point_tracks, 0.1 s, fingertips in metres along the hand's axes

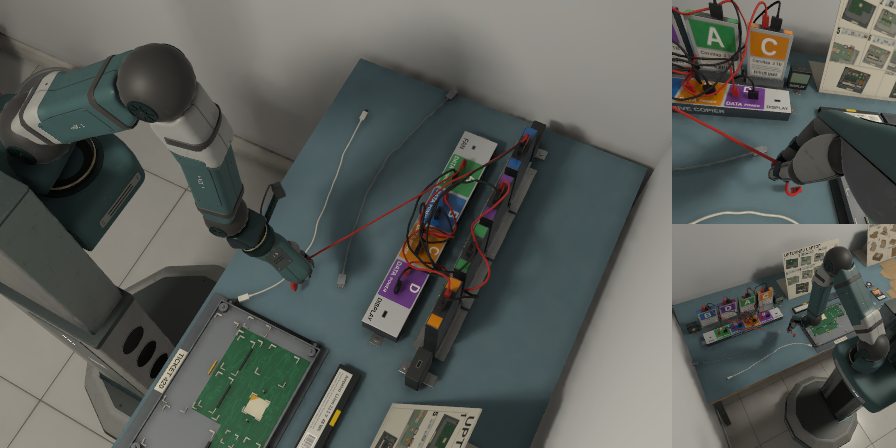R -56 71 1469, 25 3 97, 58 80 -17, 0, tips 16 42 125, 18 52 126, 7 45 65. Base. Camera 1431, -7 -44 -89
0: (285.9, 261.1, 1.353)
1: (302.5, 255.7, 1.470)
2: (308.5, 264.1, 1.467)
3 thumb: (0.016, 0.042, 0.125)
4 index: (0.018, 0.052, 0.126)
5 middle: (0.007, 0.045, 0.065)
base: (0.000, 0.000, 0.000)

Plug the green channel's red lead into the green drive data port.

0: (282.6, 262.6, 1.350)
1: (299.3, 257.7, 1.468)
2: (305.3, 266.1, 1.465)
3 thumb: (0.016, 0.052, 0.123)
4 index: (0.018, 0.044, 0.123)
